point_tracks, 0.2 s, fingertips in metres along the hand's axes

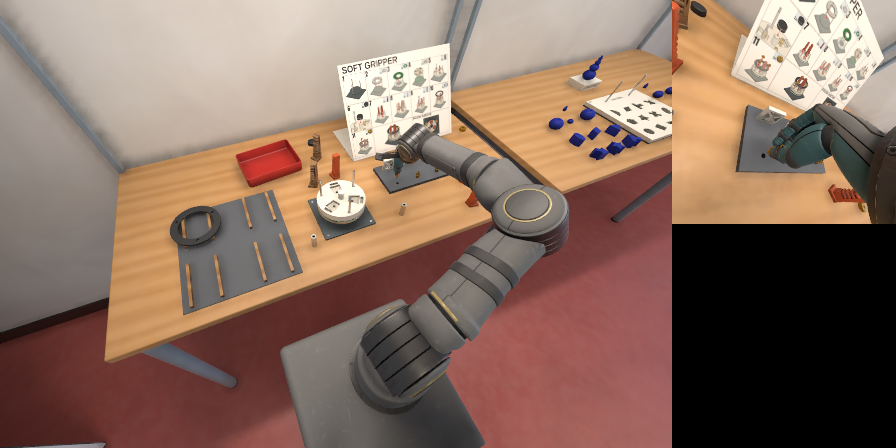R 187 -164 856, 0 59 81, 17 -80 58, 3, tips 13 32 104, 17 46 105, 3 49 105. Base. Camera 664, 0 -59 -80
0: (404.1, 136.4, 0.759)
1: (396.0, 172.0, 0.849)
2: (396.2, 166.8, 0.863)
3 thumb: (0.013, 0.032, 0.104)
4 index: (0.017, 0.046, 0.105)
5 middle: (0.003, 0.049, 0.105)
base: (0.000, 0.000, 0.000)

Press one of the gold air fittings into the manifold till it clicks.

0: (393.3, 130.0, 0.708)
1: (385.4, 168.1, 0.799)
2: (386.7, 163.5, 0.810)
3 thumb: (0.014, 0.040, 0.101)
4 index: (0.017, 0.042, 0.103)
5 middle: (0.004, 0.044, 0.104)
